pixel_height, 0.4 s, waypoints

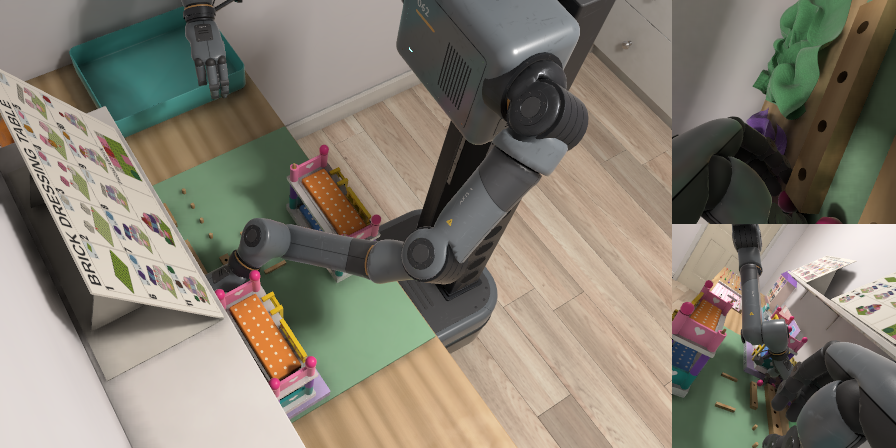R -176 1167 1002, 7 94 -33, 20 -34 -92, 22, tips 17 28 123, 25 66 124, 6 66 124, -13 40 66. L -162 1386 579, 4 92 -40, 98 5 21, 27, tips 17 -25 123, 25 -68 125, 6 -68 125, -13 -40 67. Base. Camera 1415, 5 86 50, 100 -6 0

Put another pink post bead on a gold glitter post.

R218086248500500500501t500500500i500500500m500500500r500500500 L216312030499501501473t500491501i499510500m500510500r500499500 B500500500
